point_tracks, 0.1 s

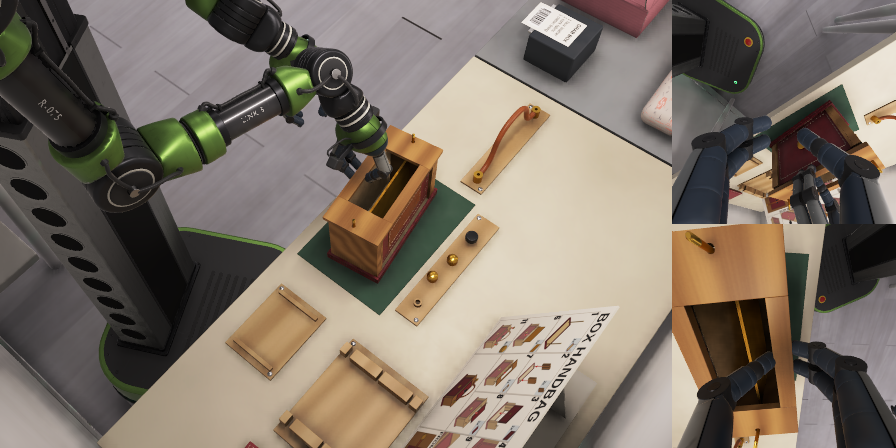R 45 -92 1330, 3 49 87, -85 -45 28, 14, tips 0 -16 145, 12 15 146, -12 15 146. L -47 -204 1377, 20 69 70, 97 -23 -5, 28, tips 0 23 145, 12 -22 146, -12 -22 146. Base. Camera 2039, -4 -50 -86
0: (360.8, 130.2, 1.226)
1: (368.9, 174.9, 1.326)
2: (352.6, 166.6, 1.335)
3: (0.000, -0.016, 0.145)
4: (0.012, 0.015, 0.146)
5: (-0.012, 0.015, 0.146)
10: (293.4, 56.1, 1.293)
11: (321.8, 108.2, 1.376)
12: (296.4, 114.5, 1.378)
13: (0.000, 0.023, 0.145)
14: (0.012, -0.022, 0.146)
15: (-0.012, -0.022, 0.146)
base: (0.000, 0.000, 0.000)

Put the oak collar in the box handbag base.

0: (360.0, 133.2, 1.232)
1: (365.4, 175.6, 1.334)
2: (355.7, 170.8, 1.340)
3: (0.000, 0.008, 0.134)
4: (0.012, -0.006, 0.136)
5: (-0.012, -0.007, 0.136)
10: (293.4, 56.1, 1.293)
11: (321.8, 108.1, 1.376)
12: (296.4, 114.4, 1.379)
13: (0.000, 0.022, 0.145)
